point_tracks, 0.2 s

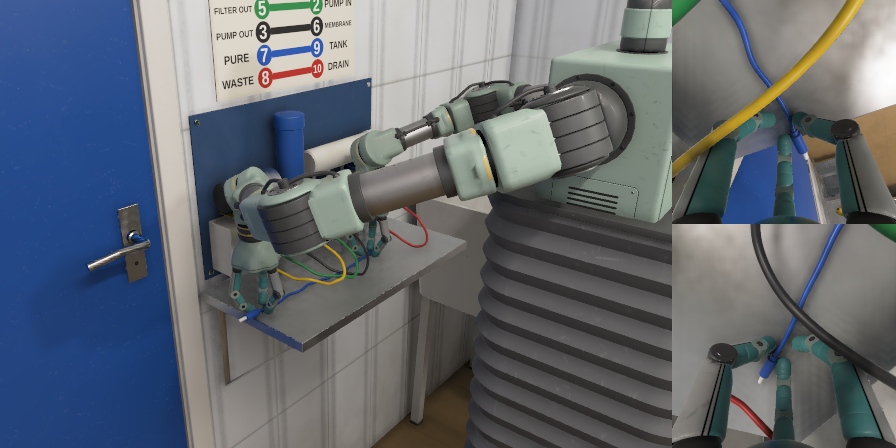R 77 59 1442, -1 93 37, -73 -26 63, 23, tips 0 -20 146, 17 10 147, -17 9 146. L -149 158 1208, 3 91 42, 81 22 -54, 24, tips 0 20 146, 17 -10 147, -17 -9 146. Base. Camera 628, -1 -92 -39
0: (369.2, 199.7, 1.398)
1: (374.5, 250.5, 1.429)
2: (360.7, 245.3, 1.456)
3: (0.000, -0.020, 0.146)
4: (0.017, 0.010, 0.147)
5: (-0.017, 0.009, 0.146)
10: (254.2, 248.9, 1.158)
11: (267.6, 306.3, 1.196)
12: (251.1, 299.9, 1.220)
13: (0.000, 0.020, 0.146)
14: (0.017, -0.010, 0.147)
15: (-0.017, -0.009, 0.146)
base: (0.000, 0.000, 0.000)

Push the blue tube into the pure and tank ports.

0: (369.4, 200.7, 1.400)
1: (373.7, 251.0, 1.432)
2: (362.1, 246.7, 1.455)
3: (0.000, -0.016, 0.146)
4: (0.013, 0.008, 0.147)
5: (-0.014, 0.008, 0.147)
10: (255.3, 250.2, 1.161)
11: (267.2, 306.8, 1.201)
12: (253.9, 301.7, 1.220)
13: (0.000, 0.015, 0.146)
14: (0.013, -0.007, 0.147)
15: (-0.013, -0.008, 0.146)
